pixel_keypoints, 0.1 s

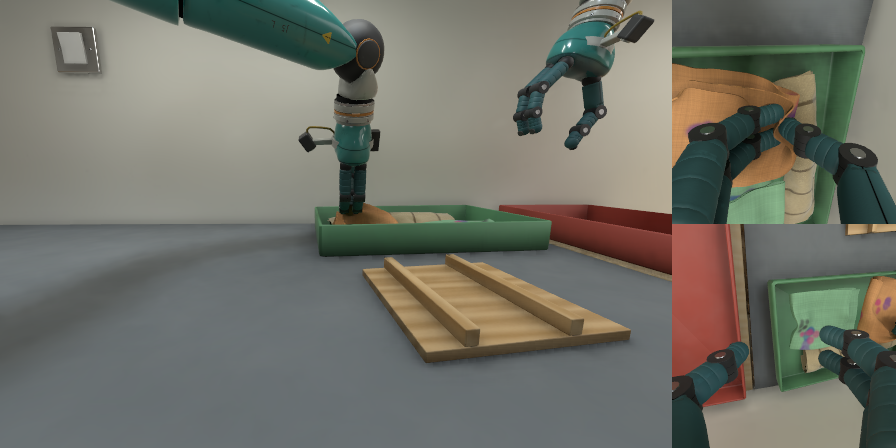R 336 -144 430, -27 95 15, -96 -25 -15, 59, tips 0 -39 146, 12 38 147, -12 38 147. L 24 -36 502, -1 82 58, -4 -58 82, 0, tips 0 4 142, 12 -8 146, -12 -8 145. Base. Head 0 10. Camera 112, 0 -98 -18

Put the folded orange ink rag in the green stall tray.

R745240500736373501691348499t500500500i500500500m500500500 L511371498509465498510473498t500486493i500514494m500513494 B500500500 E500500
